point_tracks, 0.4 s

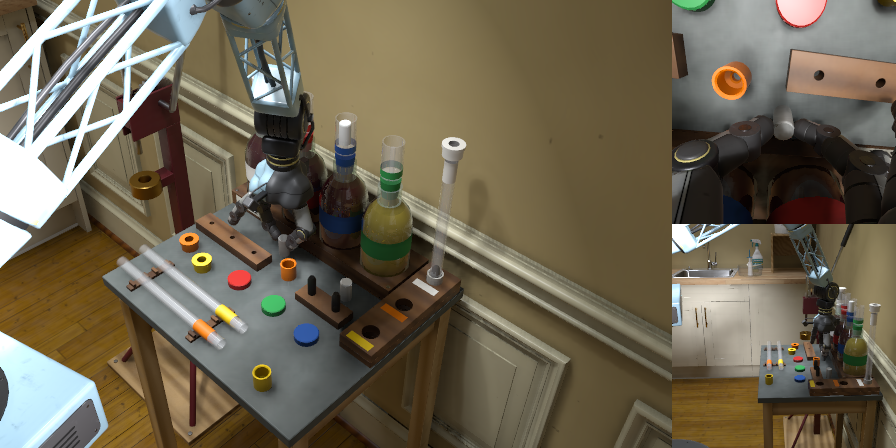R -102 22 1369, -4 75 66, -78 -44 45, 17, tips 0 -22 175, 30 107 171, 0 19 177, -30 102 173. Camera 935, 1 -77 -63
0: (282.2, 185.8, 1.290)
1: (289.6, 238.5, 1.360)
2: (275.5, 230.0, 1.377)
3: (0.000, -0.022, 0.175)
4: (0.030, 0.107, 0.171)
5: (0.000, 0.019, 0.177)
6: (-0.030, 0.102, 0.173)

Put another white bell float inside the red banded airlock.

0: (281.4, 152.2, 1.245)
1: (286.4, 206.7, 1.319)
2: (276.8, 202.2, 1.328)
3: (0.000, -0.015, 0.173)
4: (0.030, 0.097, 0.176)
5: (0.000, 0.008, 0.174)
6: (-0.030, 0.096, 0.176)
